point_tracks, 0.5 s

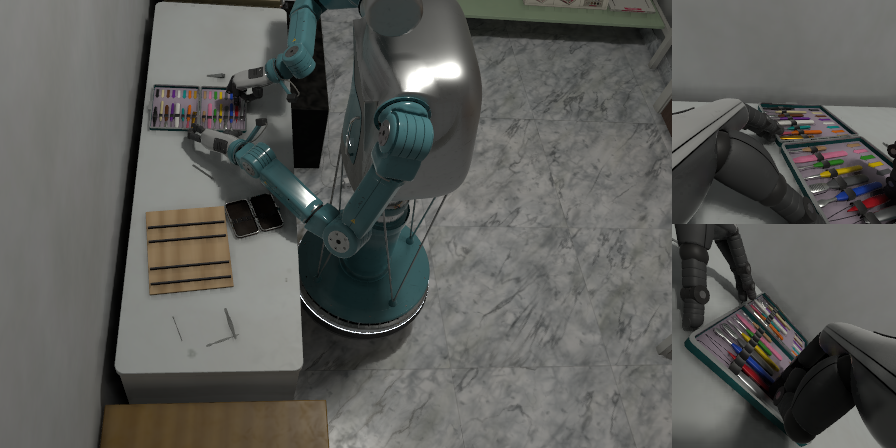R -269 -334 1907, -40 47 79, -92 -17 -36, 0, tips 21 44 81, 17 48 125, 6 43 75. L -315 -246 1836, -15 -35 92, 98 9 19, 96, tips 15 12 123, 21 -106 124, 4 -107 125. Base. Camera 1598, 13 -56 -82
0: (250.1, 73.0, 1.813)
1: (240.3, 101.7, 1.911)
2: (233.2, 100.1, 1.904)
3: (0.021, 0.044, 0.081)
4: (0.017, 0.048, 0.125)
5: (0.006, 0.043, 0.075)
10: (214.7, 141.0, 1.726)
11: (237.4, 132.2, 1.847)
12: (192.9, 127.3, 1.825)
13: (0.015, 0.012, 0.123)
14: (0.021, -0.106, 0.124)
15: (0.004, -0.107, 0.125)
base: (0.000, 0.000, 0.000)

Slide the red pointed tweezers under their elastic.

0: (248.9, 66.6, 1.808)
1: (240.3, 96.6, 1.906)
2: (233.1, 95.0, 1.899)
3: (0.021, 0.044, 0.080)
5: (0.006, 0.044, 0.075)
10: (214.7, 140.9, 1.726)
11: (237.4, 132.2, 1.847)
12: (192.9, 127.2, 1.826)
13: (0.015, 0.012, 0.124)
15: (0.004, -0.106, 0.125)
